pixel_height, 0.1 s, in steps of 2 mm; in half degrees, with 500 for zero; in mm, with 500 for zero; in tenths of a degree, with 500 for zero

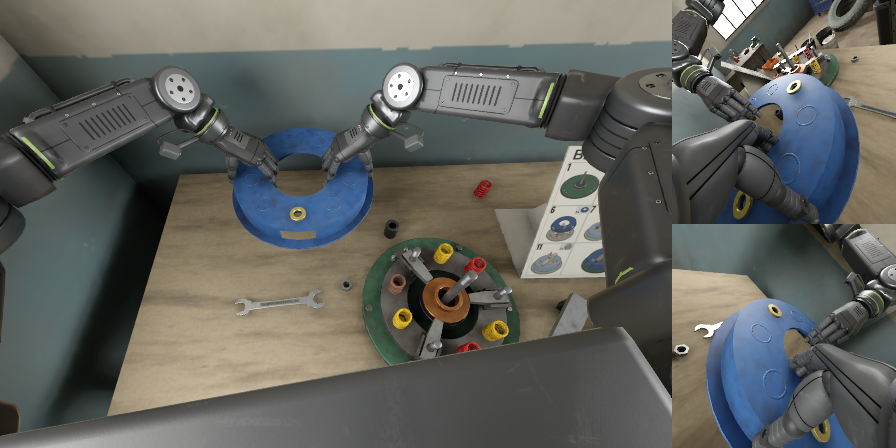R 26 461 396, 1 100 -1, -98 0 -21, 69, tips 13 -6 104, 17 86 105, 3 67 106, -11 72 102, -23 76 92. L -167 462 385, -3 100 -1, -99 -3 11, 66, tips 16 4 105, 15 -81 105, 3 -67 105, -10 -72 103, -22 -75 91. Base. Camera 1456, 0 85 52, 100 0 0

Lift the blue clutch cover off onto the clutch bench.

R348190473501499500485t502540499i500483503m500491497r500499500l500498501 L260193474502500499485t498467501i502517502m500508498r500505500l498504501 B500500500
